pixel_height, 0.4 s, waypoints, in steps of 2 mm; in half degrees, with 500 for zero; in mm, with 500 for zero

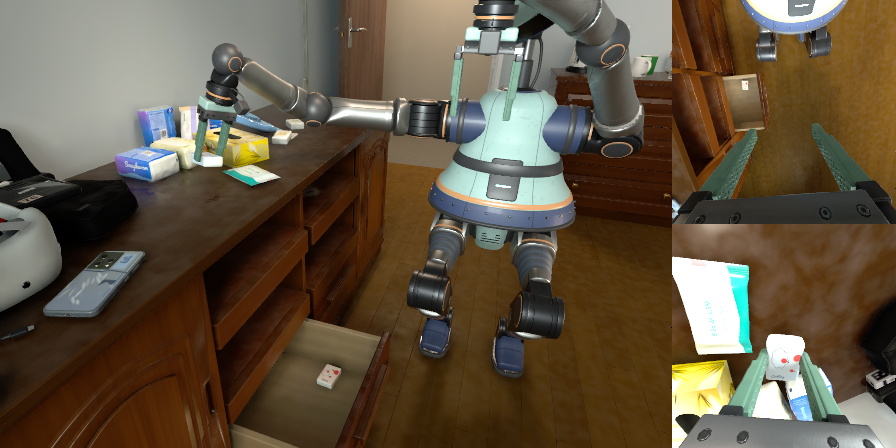R -306 305 981, -31 95 1, -70 -23 -67, 43. L 260 155 773, 0 100 0, 93 0 -36, 80. Camera 1093, 0 44 90, 100 0 0

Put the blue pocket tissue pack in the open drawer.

R226160401486479512499 L479111469
